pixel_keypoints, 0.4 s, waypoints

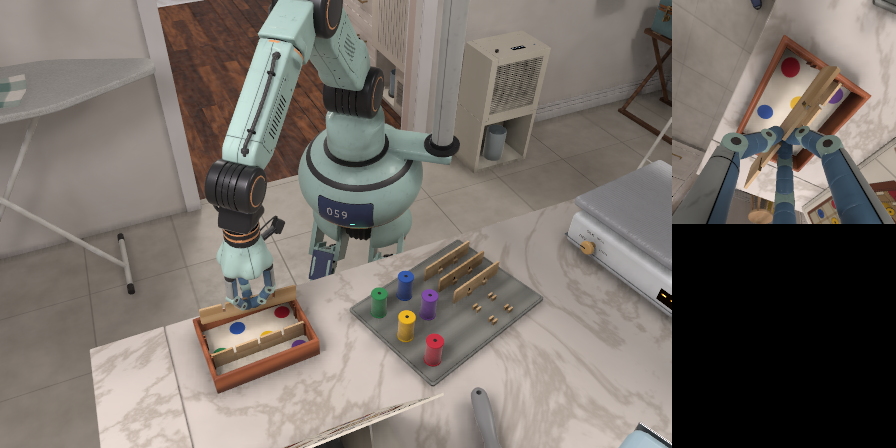R -156 137 1042, -1 78 63, 43 57 -70, 0, tips 0 -9 146, 5 5 145, -5 4 145. Base. Camera 882, -2 -76 -65

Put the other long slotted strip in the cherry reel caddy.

R407549507407601523418638494t500530478i465478463m534479463 B500500500
